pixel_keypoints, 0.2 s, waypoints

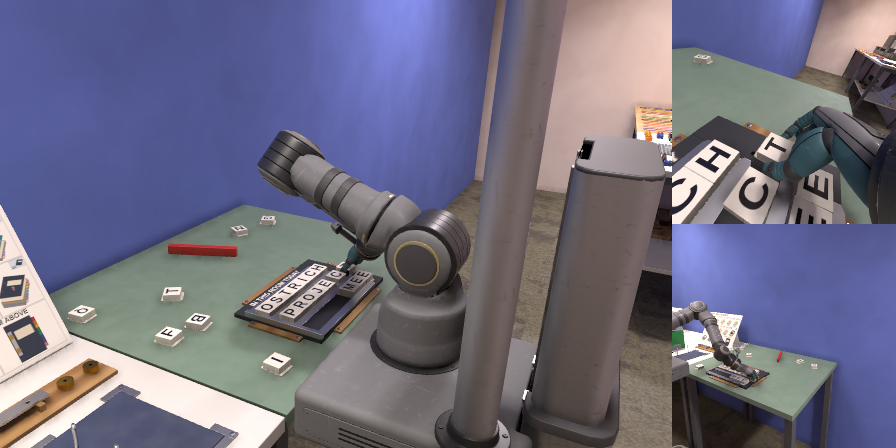R 27 105 1313, -51 68 52, 45 -30 84, 24, tips 13 14 105, 12 64 106, 5 37 57. Base. Camera 587, 3 -93 -35

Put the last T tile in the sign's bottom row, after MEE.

R534516490502573487511561492t500497500i500505500m500500503 B500501500
